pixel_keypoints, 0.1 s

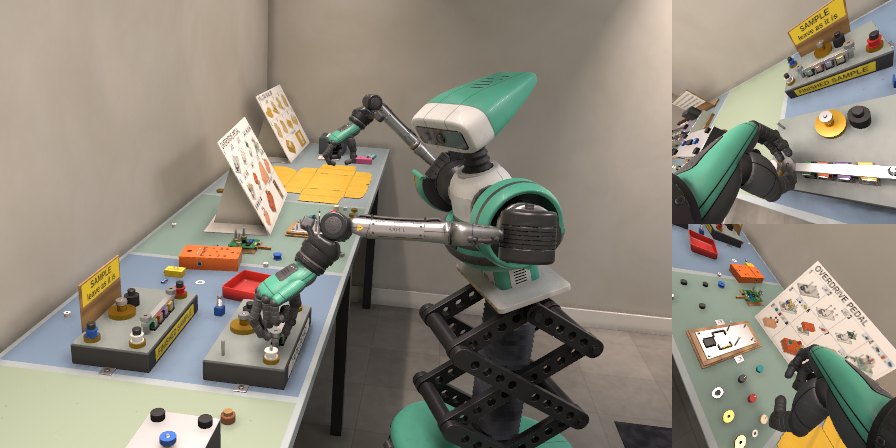R 12 -179 2062, -4 94 33, -93 8 -35, 16, tips 17 25 107, 17 68 108, 6 43 74, -10 40 66, -22 39 60. L -110 193 1210, -5 94 32, 93 -8 37, 22, tips 15 -28 124, 24 -65 125, 6 -65 125, -9 -41 66, -21 -39 59. Base. Camera 663, 5 -94 -33

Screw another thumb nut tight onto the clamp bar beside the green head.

R504356500509412501496413499t500499501i500500500m500500500r500501499l500501500 L441566501451654502426658500t500499500i500501500m500500500l500500500 B500500500
